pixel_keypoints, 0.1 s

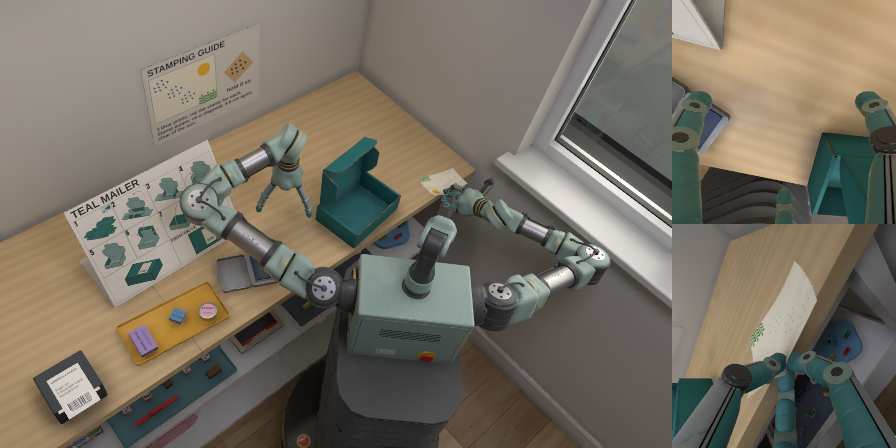R 364 -100 2013, -52 -31 79, 18 87 46, 1, tips 0 -5 148, 7 6 147, -8 7 148. L -145 -71 1778, -10 60 79, 6 -79 61, 142, tips 0 82 147, 71 -41 147, -71 -41 147. Base. Camera 2360, 11 -60 -79

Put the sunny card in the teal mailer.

R636466496610448498611452495t500512493i489492493m513490491 L451421500t500499500i499500500m500501500 B500500500
